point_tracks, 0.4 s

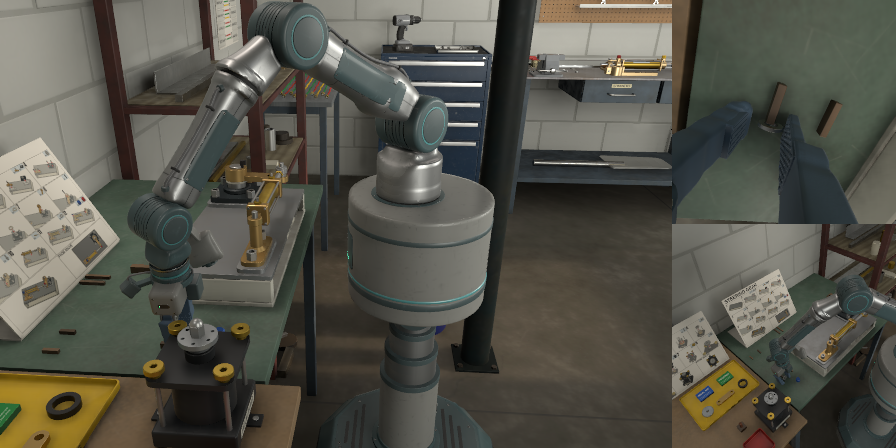R -272 203 1019, 1 83 56, 3 -56 83, 33. Base. Camera 1441, 0 -91 -41
0: (173.3, 283.8, 0.952)
1: (180.8, 345.8, 0.996)
2: (188.3, 324.5, 1.041)
base: (0.000, 0.000, 0.000)

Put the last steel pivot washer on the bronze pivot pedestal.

0: (173.4, 284.0, 0.952)
1: (183.3, 339.2, 1.010)
2: (186.2, 331.1, 1.027)
